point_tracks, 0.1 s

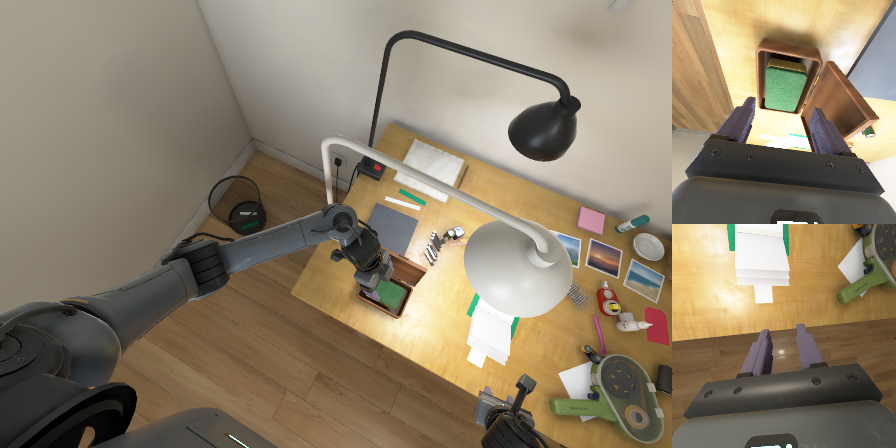R 364 393 704, 37 14 92, 89 24 -40, 35. L 121 156 845, 33 51 80, 48 -81 32, 76. Base. Camera 1711, 0 -36 -93
0: (503.1, 421.3, 0.594)
1: (483.6, 392.3, 0.715)
2: (510.5, 403.7, 0.693)
10: (369.3, 262.6, 0.749)
11: (387.7, 265.4, 0.860)
12: (372.1, 296.5, 0.830)
base: (0.000, 0.000, 0.000)

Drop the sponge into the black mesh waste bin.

0: (503.2, 421.4, 0.594)
1: (483.7, 392.3, 0.715)
2: (510.5, 403.7, 0.693)
10: (372.2, 267.9, 0.769)
11: (389.6, 269.8, 0.880)
12: (374.8, 300.5, 0.849)
